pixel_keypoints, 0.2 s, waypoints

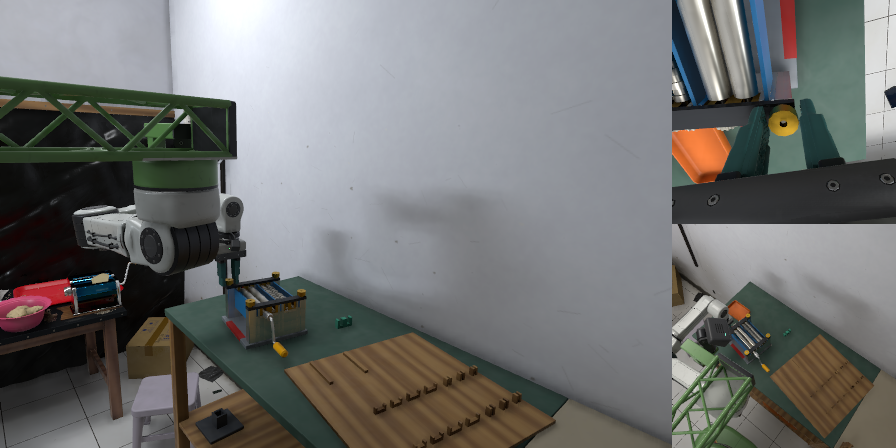R -324 170 1227, -4 98 21, -78 11 -62, 31. Base. Camera 569, 4 -98 -21

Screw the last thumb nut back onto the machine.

R392525500399579506387586494 B500500500
